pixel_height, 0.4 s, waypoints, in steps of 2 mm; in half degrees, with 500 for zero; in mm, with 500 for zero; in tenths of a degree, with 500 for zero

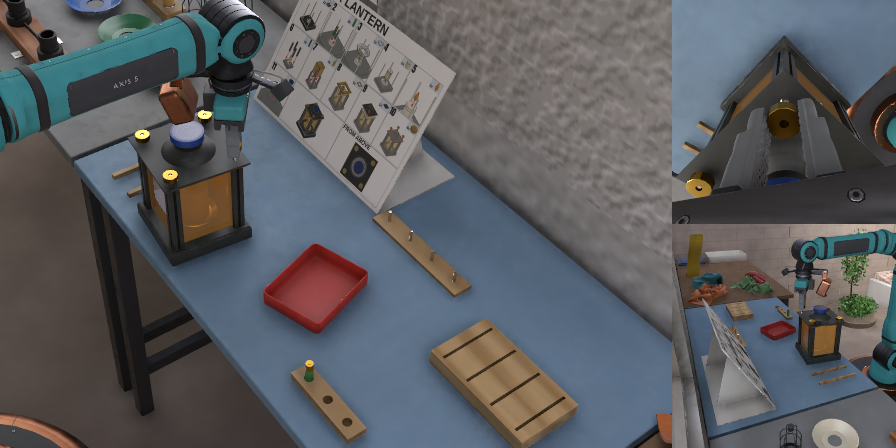R -123 1070 1264, 0 100 0, -4 0 -100, 22. Base. Camera 2105, 3 70 71, 100 -4 0

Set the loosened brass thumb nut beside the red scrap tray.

R231136535500549500478 B500500500
